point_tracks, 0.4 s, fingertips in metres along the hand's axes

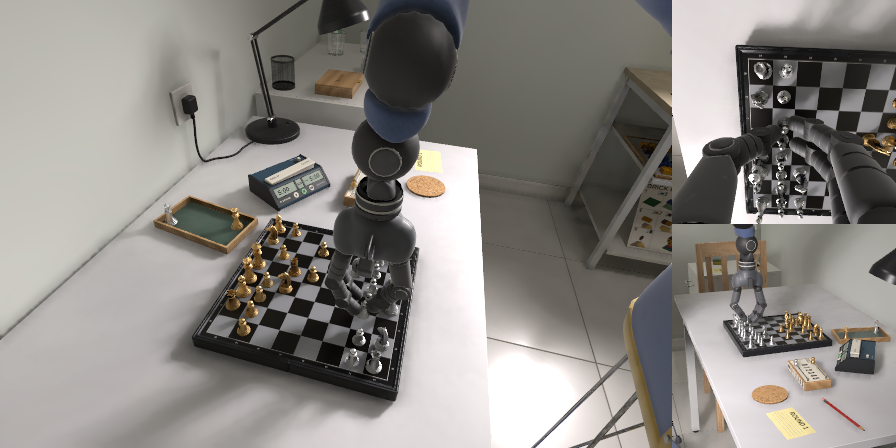R 47 118 605, -4 78 62, -96 -20 20, 8, tips 0 -14 177, 15 13 179, -15 19 178. Camera 532, 4 -79 -62
0: (372.3, 240.8, 0.530)
1: (373.6, 300.7, 0.602)
2: (356.3, 296.4, 0.608)
3 thumb: (0.000, -0.014, 0.177)
4 index: (0.015, 0.013, 0.179)
5 middle: (-0.015, 0.019, 0.178)

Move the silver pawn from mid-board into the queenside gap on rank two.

0: (372.2, 246.7, 0.537)
1: (373.0, 305.2, 0.609)
2: (357.0, 301.2, 0.614)
3 thumb: (0.000, -0.013, 0.177)
4 index: (0.015, 0.012, 0.178)
5 middle: (-0.015, 0.019, 0.177)
